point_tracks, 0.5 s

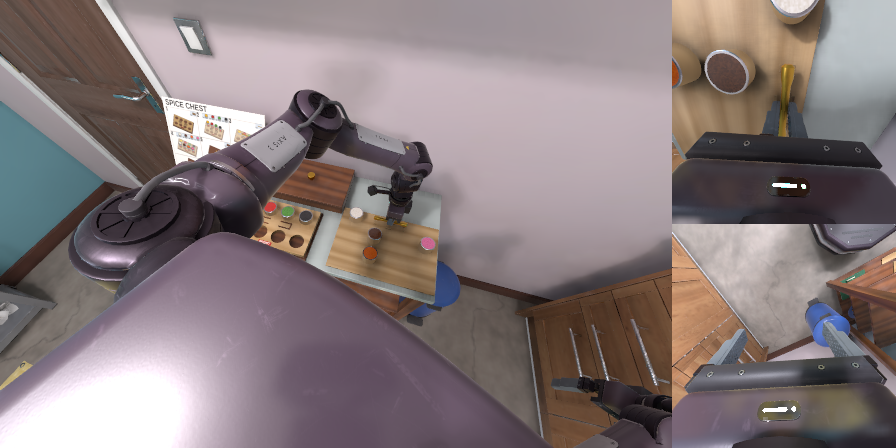R 548 395 486, 0 52 85, -77 -55 34, 110. L 196 -15 803, 0 52 86, 28 -82 50, 11. Base. Head 40 58. Camera 726, 0 -52 -85
0: (654.8, 417.1, 0.384)
1: (623.5, 430.8, 0.464)
2: (554.8, 381.5, 0.508)
10: (397.6, 198.5, 0.701)
11: (390.4, 215.4, 0.811)
12: (389.0, 222.5, 0.796)
base: (0.000, 0.000, 0.000)
head: (0.697, 1.021)

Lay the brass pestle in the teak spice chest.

0: (654.7, 417.2, 0.384)
1: (623.6, 431.0, 0.464)
2: (554.7, 381.7, 0.508)
10: (378.2, 188.7, 0.660)
11: (373.3, 208.5, 0.769)
12: (371.7, 214.8, 0.756)
